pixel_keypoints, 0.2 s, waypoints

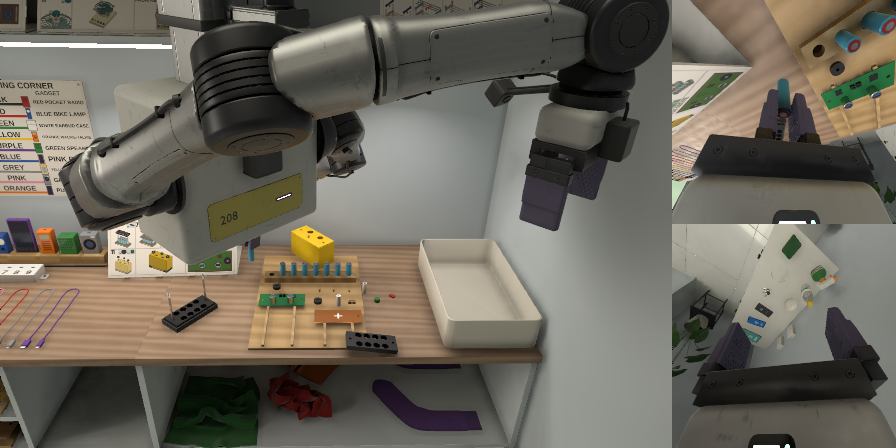R 241 -27 531, -2 88 47, 69 -33 64, 94. L -269 60 1586, -2 88 47, 74 33 -59, 16. Base. Camera 944, 2 -88 -47

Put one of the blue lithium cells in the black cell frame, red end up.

R752291500 L400476470405530474402527468 B500500500
